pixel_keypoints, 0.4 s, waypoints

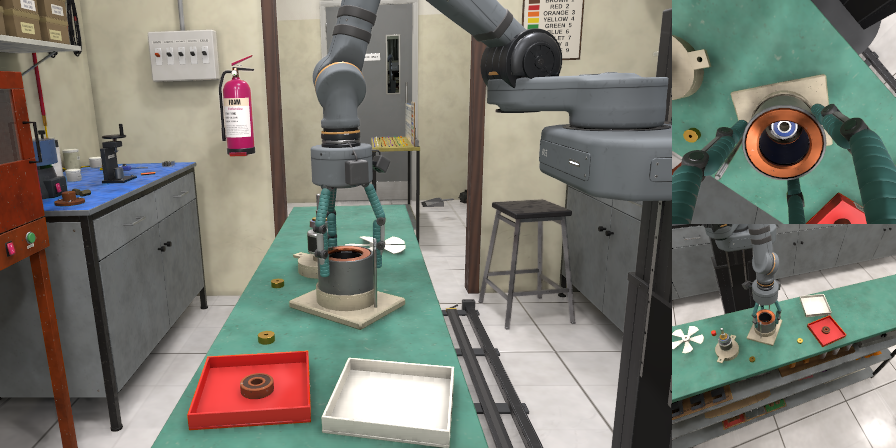R 16 65 936, 4 97 24, 99 0 -15, 94. Base. Camera 1232, -3 -97 -24

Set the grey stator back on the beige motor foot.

R507452500473554501545555499 B500500500
